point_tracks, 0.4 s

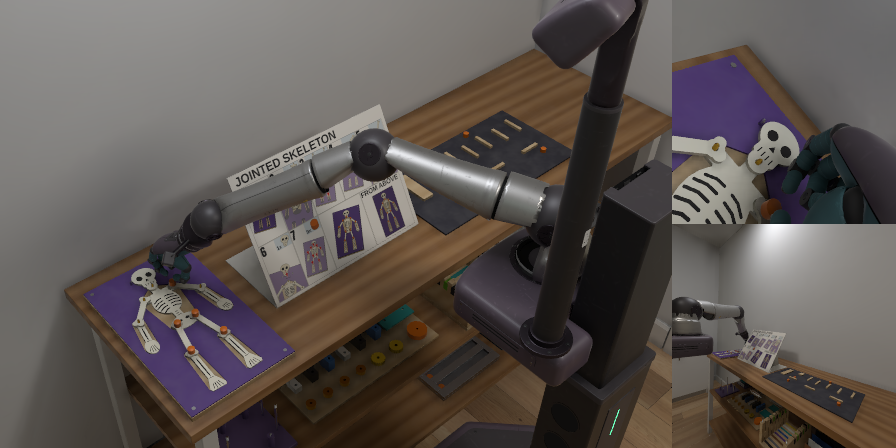R -353 116 1864, -1 75 66, -86 -34 38, 6, tips 18 32 106, 18 62 108, 7 43 74, -10 40 66, -21 39 59. Base. Camera 1364, 0 -75 -66
0: (164.2, 235.9, 1.784)
1: (175.9, 279.3, 1.859)
2: (166.5, 274.8, 1.869)
3: (0.018, 0.032, 0.106)
4: (0.018, 0.062, 0.108)
5: (0.007, 0.043, 0.074)
6: (-0.010, 0.040, 0.066)
7: (-0.021, 0.039, 0.059)
base: (0.000, 0.000, 0.000)

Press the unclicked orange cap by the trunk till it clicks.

0: (164.6, 236.5, 1.786)
1: (175.3, 279.3, 1.862)
2: (168.0, 275.9, 1.869)
3: (0.018, 0.036, 0.106)
4: (0.019, 0.054, 0.108)
5: (0.007, 0.044, 0.073)
